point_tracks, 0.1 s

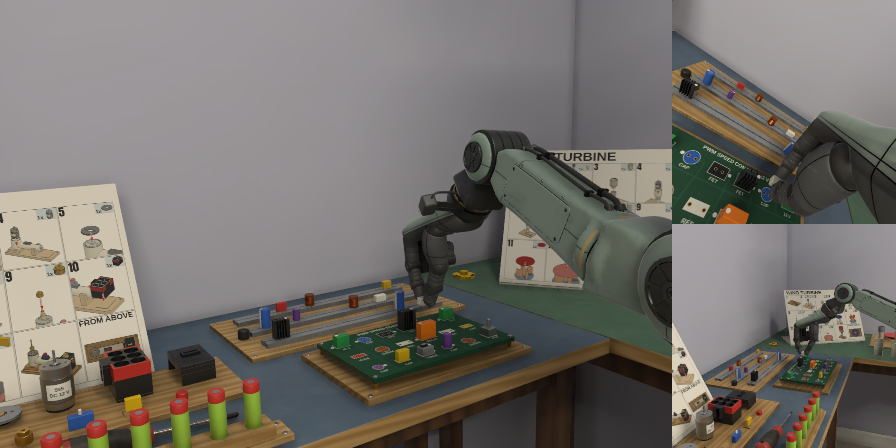R 141 108 939, -1 97 26, -41 -24 88, 0, tips 19 46 149, 22 69 150, 8 54 76, -13 51 68. Base. Camera 1104, -4 -98 -18
0: (428.5, 217.8, 0.909)
1: (428.4, 294.1, 0.930)
2: (421.5, 289.8, 0.948)
3: (0.019, 0.046, 0.149)
4: (0.022, 0.069, 0.150)
5: (0.008, 0.054, 0.076)
6: (-0.013, 0.051, 0.068)
base: (0.000, 0.000, 0.000)

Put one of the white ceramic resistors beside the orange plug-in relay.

0: (446.5, 227.8, 0.883)
1: (446.3, 306.2, 0.904)
2: (438.9, 301.6, 0.921)
3: (0.021, 0.058, 0.144)
4: (0.023, 0.056, 0.145)
6: (-0.013, 0.050, 0.068)
